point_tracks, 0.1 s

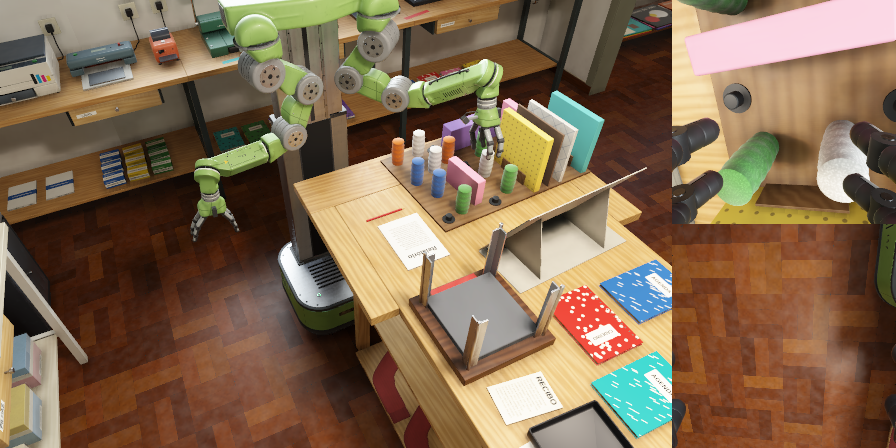R -429 23 1808, -6 76 65, 91 -22 34, 126, tips 18 -74 147, 18 74 147, -18 74 147, -18 -74 147. L 502 -249 1711, 13 85 51, -26 -46 85, 79, tips 18 47 147, 18 -47 146, -18 -47 146, -18 47 147. Base. Camera 2070, -6 -71 -70
0: (210.5, 203.0, 1.731)
1: (193.0, 234.3, 1.783)
2: (234.1, 225.0, 1.833)
3: (0.018, -0.074, 0.147)
4: (0.018, 0.074, 0.147)
5: (-0.018, 0.074, 0.147)
6: (-0.018, -0.074, 0.147)
10: (485.6, 114.3, 1.650)
11: (477.5, 143.8, 1.752)
12: (492.6, 153.8, 1.669)
13: (0.018, 0.047, 0.147)
14: (0.018, -0.047, 0.146)
15: (-0.018, -0.047, 0.146)
16: (-0.018, 0.047, 0.147)
base: (0.000, 0.000, 0.000)

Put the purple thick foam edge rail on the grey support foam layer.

0: (210.5, 203.0, 1.731)
1: (193.0, 234.4, 1.783)
2: (234.1, 225.0, 1.833)
10: (485.9, 106.0, 1.687)
11: (477.6, 134.3, 1.793)
12: (492.4, 144.7, 1.711)
14: (0.018, -0.048, 0.146)
15: (-0.018, -0.048, 0.146)
16: (-0.018, 0.048, 0.147)
